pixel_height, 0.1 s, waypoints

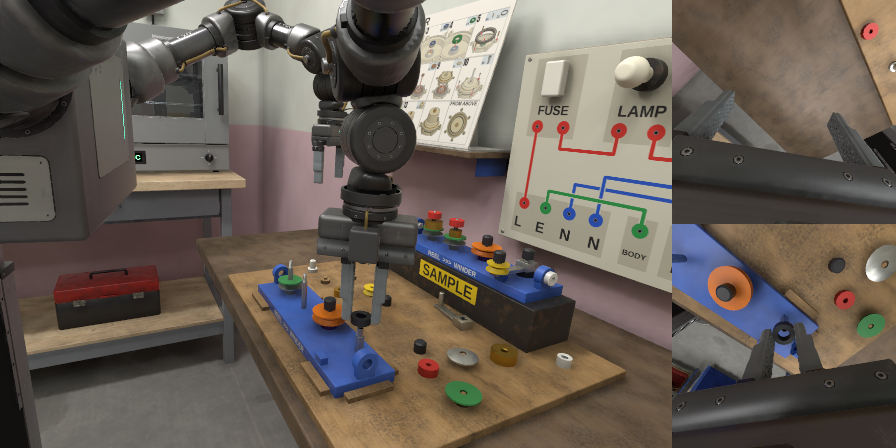R 43 229 458, -1 100 0, 98 1 -18, 25. L -10 141 991, 0 100 0, -40 0 -92, 110. Camera 316, 1 26 97, 100 -5 0

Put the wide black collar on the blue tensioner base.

R361312082500499499476 L328174175500499500500
